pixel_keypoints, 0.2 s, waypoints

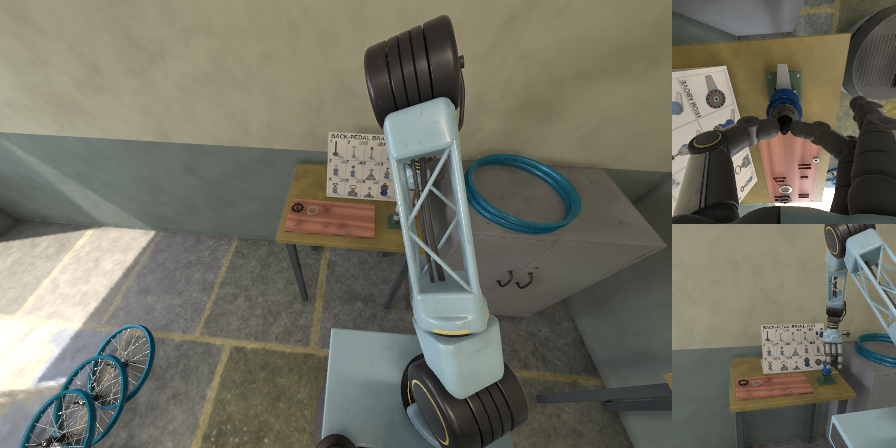R 279 -96 993, -1 60 80, -21 78 -59, 12, tips 0 -18 158, 30 95 177, 0 18 159, -30 102 174. Camera 867, 0 -61 -79

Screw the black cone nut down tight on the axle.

R576429502568458505568469498t500499500i500500500m500501500r500501500
